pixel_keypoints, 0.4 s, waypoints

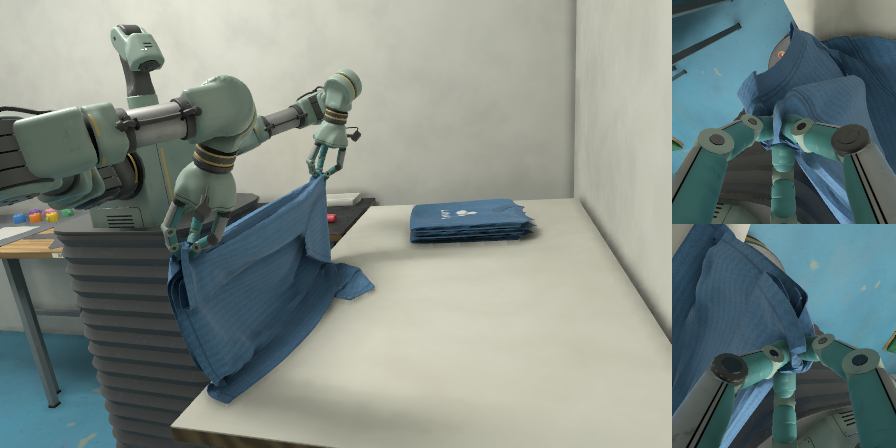R -232 41 772, -33 85 40, -88 -43 19, 6, tips 0 -1 146, 11 12 147, -14 8 141. L -39 -129 1294, -24 89 38, 91 34 -23, 4, tips 0 5 146, 5 -10 147, -11 -7 141. Base. Camera 471, -12 -96 -27

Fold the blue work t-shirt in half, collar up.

R377452502367556502348540504t500525483i469477476m514491491 L498371502492437502480430503t500478485i471523473m515510489 B500500500
